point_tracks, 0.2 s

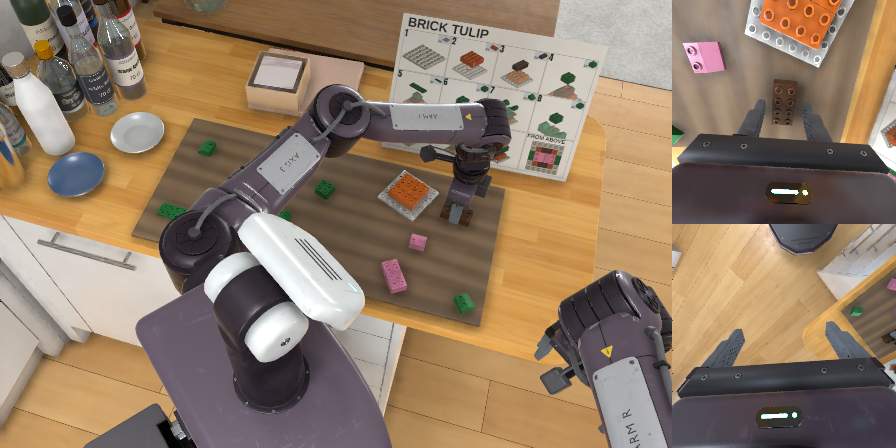R 321 219 873, 0 54 84, -56 -70 45, 110. L 258 -35 1364, -1 54 84, 40 -77 50, 49. Base. Camera 1176, 0 -54 -84
0: (605.4, 352.8, 0.772)
1: (610.0, 426.6, 0.844)
2: (540.0, 348.1, 0.902)
10: (468.0, 171.4, 1.263)
11: (462.8, 193.9, 1.381)
12: (452.7, 218.9, 1.347)
base: (0.000, 0.000, 0.000)

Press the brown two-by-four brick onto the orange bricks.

0: (605.5, 352.9, 0.772)
1: (610.1, 426.7, 0.844)
2: (540.0, 348.2, 0.902)
10: (466.8, 175.5, 1.274)
11: (461.9, 197.3, 1.392)
12: (451.8, 222.1, 1.358)
